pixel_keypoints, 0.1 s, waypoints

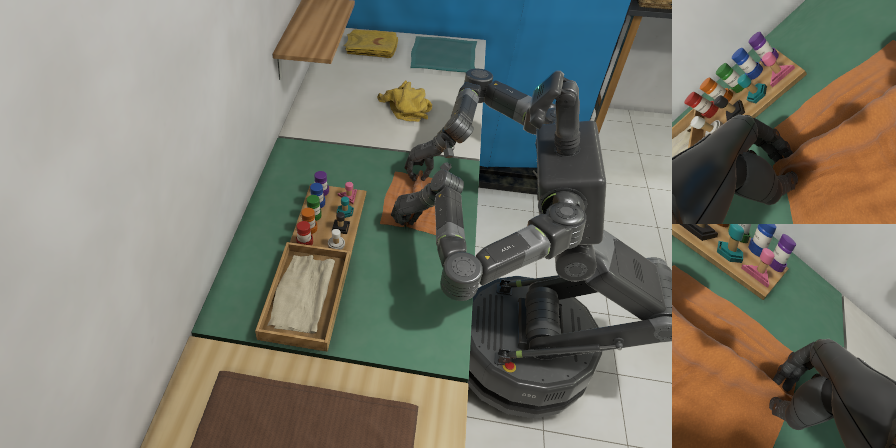R 276 -158 2000, 0 74 67, -98 -15 16, 14, tips 15 32 124, 24 61 125, 6 61 125, -10 41 64, -21 39 58. L 220 -11 1854, 2 67 74, 95 21 -22, 11, tips 15 -34 124, 23 -60 125, 6 -60 125, -10 -41 63, -21 -39 56. Base. Camera 1327, -1 -71 -71

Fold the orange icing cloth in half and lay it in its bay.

R585383499588429499575426499t499496500i500505500m500505500r500500501l500500501 L572451499577495498563491500t500506500i501494500m500494500r500500503l500500502 B500499500
